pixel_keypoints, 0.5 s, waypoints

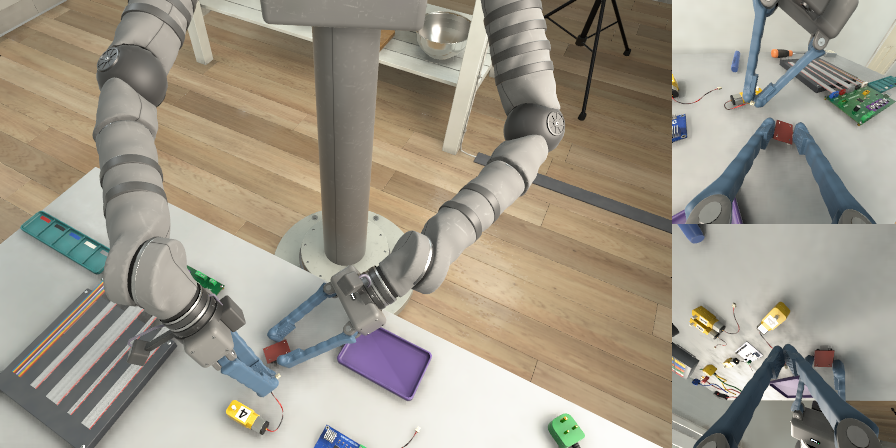R -103 229 682, 47 70 54, -34 -42 84, 0. L -83 193 743, -84 54 10, -40 -72 56, 30. Camera 724, -1 -61 -79

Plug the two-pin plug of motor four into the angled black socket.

R379663500 L510621498443662497452698501
